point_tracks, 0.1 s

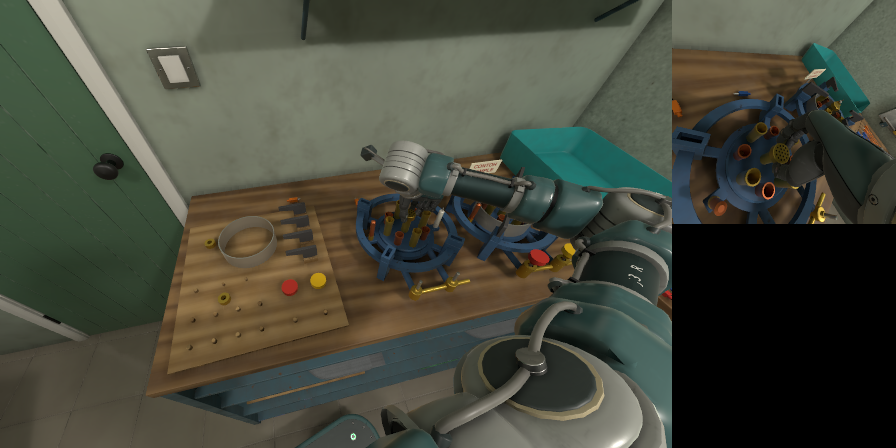R 188 -28 643, 0 67 74, 76 -48 44, 27, tips 13 25 125, 24 68 126, 5 66 125, -10 43 56, -22 42 51. Base. Head -28 48. Camera 583, 0 -67 -75
0: (420.7, 173.6, 0.554)
1: (402.9, 216.4, 0.632)
2: (414.7, 207.8, 0.653)
3: (0.013, 0.025, 0.125)
4: (0.024, 0.068, 0.126)
5: (0.005, 0.066, 0.125)
6: (-0.010, 0.043, 0.056)
7: (-0.022, 0.042, 0.051)
base: (0.000, 0.000, 0.000)
head: (-0.488, 0.838)

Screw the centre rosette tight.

0: (420.4, 172.9, 0.553)
1: (405.2, 217.6, 0.628)
2: (412.0, 205.7, 0.657)
3: (0.013, 0.024, 0.125)
4: (0.023, 0.069, 0.126)
5: (0.005, 0.068, 0.125)
6: (-0.011, 0.042, 0.056)
7: (-0.021, 0.042, 0.051)
